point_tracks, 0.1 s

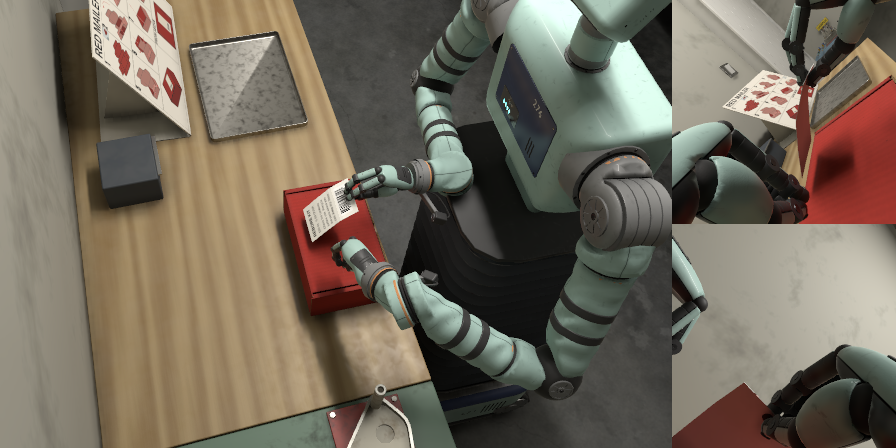R 29 -52 1269, -89 39 22, -38 -39 -84, 0, tips 13 37 104, 18 45 105, 4 45 105. L 15 65 1241, -32 20 93, 54 84 1, 0, tips 12 -33 103, 18 -40 105, 3 -40 105. Base. Camera 1216, 6 -53 -85
0: (411.5, 167.6, 1.242)
1: (353.0, 197.0, 1.277)
2: (349.0, 192.3, 1.260)
3: (0.013, 0.037, 0.104)
4: (0.018, 0.045, 0.105)
5: (0.004, 0.045, 0.105)
10: (367.4, 248.6, 1.130)
11: (346.2, 264.2, 1.241)
12: (340.1, 254.8, 1.241)
13: (0.012, -0.033, 0.103)
14: (0.018, -0.040, 0.105)
15: (0.003, -0.040, 0.105)
base: (0.000, 0.000, 0.000)

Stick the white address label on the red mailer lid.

0: (411.1, 167.2, 1.243)
1: (352.8, 196.8, 1.278)
2: (348.9, 192.2, 1.261)
3: (0.015, 0.054, 0.096)
4: (0.017, 0.033, 0.099)
5: (0.004, 0.038, 0.102)
10: (367.2, 248.4, 1.130)
11: (346.2, 264.2, 1.241)
12: (340.0, 254.5, 1.241)
13: (0.012, -0.036, 0.102)
14: (0.019, -0.041, 0.105)
15: (0.003, -0.040, 0.104)
